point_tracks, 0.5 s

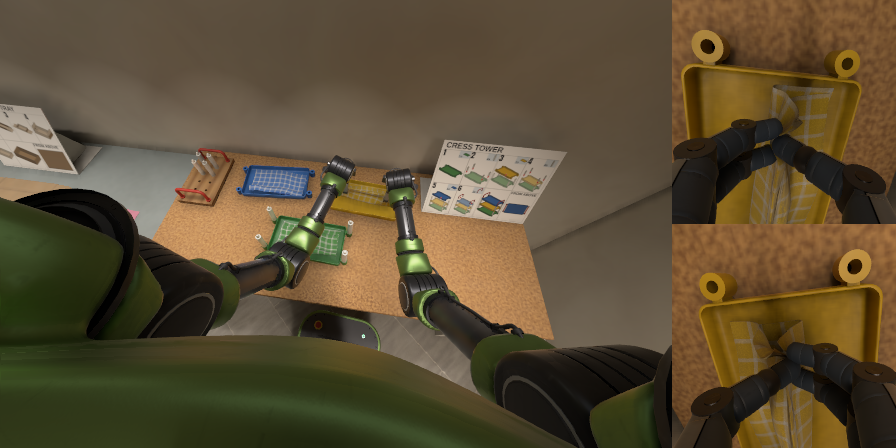R 221 -117 939, 3 36 93, -26 90 -34, 0, tips 0 4 141, 12 11 144, -12 11 146. L 37 -160 957, 3 36 93, 20 -92 35, 0, tips 0 0 140, 12 -10 144, -12 -12 143. Base. Camera 845, 0 -46 -89
0: (394.1, 179.6, 0.827)
1: (388.2, 193.0, 0.943)
2: (387.4, 197.1, 0.936)
3: (0.000, 0.004, 0.141)
4: (0.012, 0.011, 0.144)
5: (-0.012, 0.011, 0.146)
10: (343.8, 169.2, 0.845)
11: (344.0, 183.6, 0.961)
12: (343.1, 187.6, 0.954)
13: (0.000, 0.000, 0.140)
14: (0.012, -0.010, 0.144)
15: (-0.012, -0.012, 0.143)
base: (0.000, 0.000, 0.000)

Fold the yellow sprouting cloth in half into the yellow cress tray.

0: (392.1, 188.8, 0.836)
1: (386.6, 200.0, 0.953)
2: (385.7, 204.2, 0.947)
3: (0.000, 0.024, 0.125)
4: (0.012, -0.007, 0.136)
5: (-0.012, -0.013, 0.133)
10: (342.2, 178.2, 0.854)
11: (342.8, 190.5, 0.971)
12: (341.9, 194.6, 0.964)
13: (0.000, -0.018, 0.127)
14: (0.012, 0.008, 0.135)
15: (-0.012, 0.005, 0.136)
